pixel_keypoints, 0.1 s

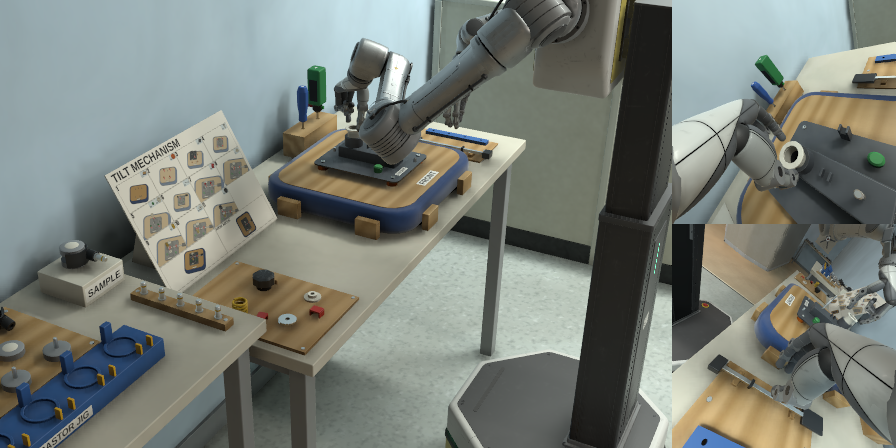R 338 -290 2674, 0 88 47, -48 41 -77, 28, tips 15 29 134, 26 72 135, 6 73 135, -11 43 71. L 47 -264 2461, 1 89 46, 44 41 -80, 32, tips 13 -18 134, 17 -84 135, 7 -47 80, -11 -44 71. Base. Camera 1116, 0 -88 -48

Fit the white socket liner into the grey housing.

R621284500621341499615348501t500500500i500500500m500500500r500500500 L517279499521350501513341498t500500500i500499500m500500500r500500500 B500500500
